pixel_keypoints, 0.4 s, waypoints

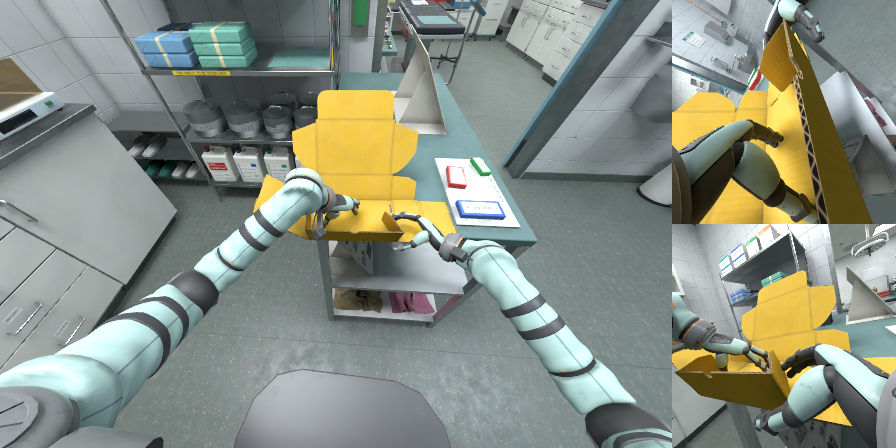R 142 23 552, -90 21 39, 0 -88 47, 62, tips 13 3 105, 18 78 105, 3 77 105. L 11 -16 618, -9 41 91, -89 38 -27, 81, tips 12 11 103, 17 -89 104, 4 -90 105. Base. Camera 1344, -2 -62 -78

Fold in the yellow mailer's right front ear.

R608495505557529513554494497t500510500i499493500m500489500 L508459516489503514517484510t509496500i500503501m501502501 B500499500
